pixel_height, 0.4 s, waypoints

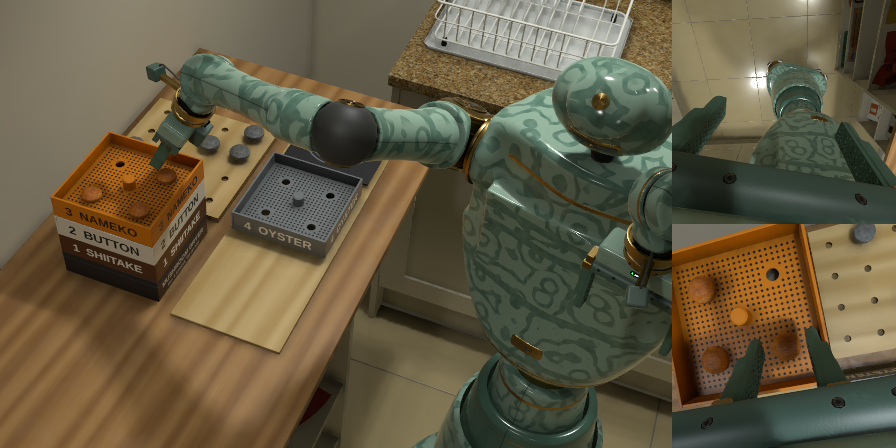R -245 1109 1266, -43 89 16, 36 0 93, 42. L 412 950 789, 0 100 0, -79 0 62, 110. Base. Camera 1327, 3 71 71, 100 -5 0

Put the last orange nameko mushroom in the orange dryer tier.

R172116212496509494508 L623319377 B500500500
